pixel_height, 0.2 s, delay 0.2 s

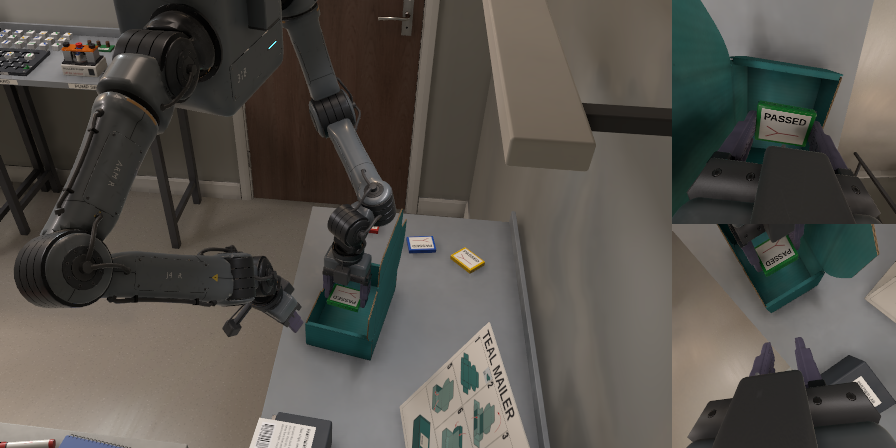R -92 978 866, 26 91 33, 79 -1 -62, 32. L 28 1052 1005, -1 100 1, -94 -1 34, 73. Base. Camera 1169, 0 64 77, 100 0 0

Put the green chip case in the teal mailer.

R288318190500500500500 L343321044499496500498 B500500500
